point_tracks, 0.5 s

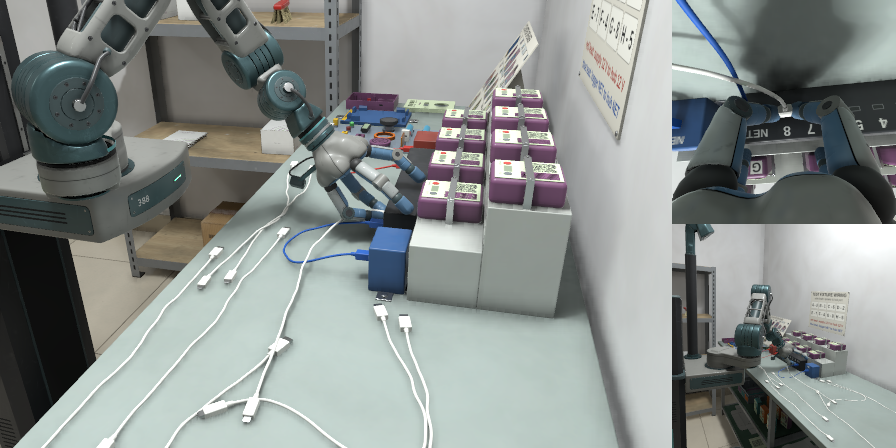R 86 -28 1025, 68 71 18, 68 -70 20, 83, tips 0 -18 155, 23 0 158, 0 83 158, -87 0 158. Base. Camera 1276, -1 -90 -44
0: (337.7, 156.6, 1.003)
1: (364.7, 227.5, 1.014)
2: (403.7, 186.5, 1.035)
3: (0.000, -0.018, 0.155)
4: (0.023, 0.000, 0.158)
5: (0.000, 0.083, 0.158)
6: (-0.087, 0.000, 0.158)
base: (0.000, 0.000, 0.000)

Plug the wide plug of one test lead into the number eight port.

0: (334.5, 156.5, 1.005)
1: (364.6, 224.2, 1.017)
2: (397.9, 189.1, 1.034)
3: (0.000, -0.014, 0.153)
4: (0.012, 0.000, 0.154)
6: (-0.087, 0.000, 0.157)
base: (0.000, 0.000, -0.001)
